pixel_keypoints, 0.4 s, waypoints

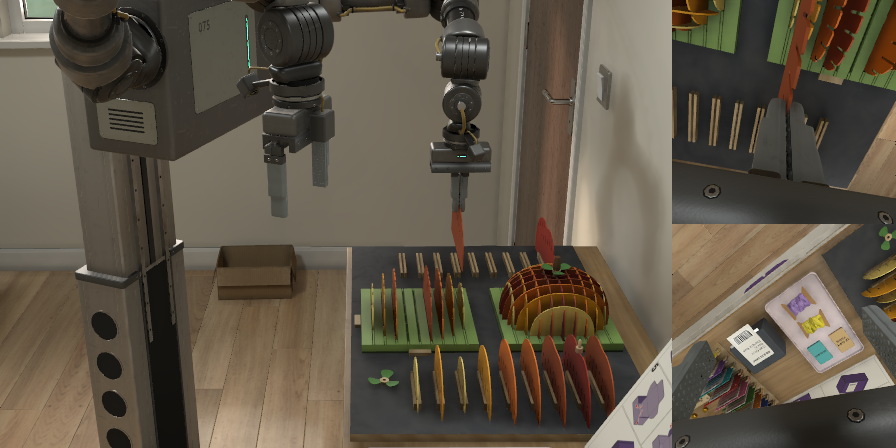R -47 -42 1237, 2 92 39, 42 -36 84, 110. L 236 -37 1803, 2 92 39, -100 1 2, 1. Base. Camera 888, -2 -92 -39

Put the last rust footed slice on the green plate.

R461321500 L578412461572504462581504462 B500500500
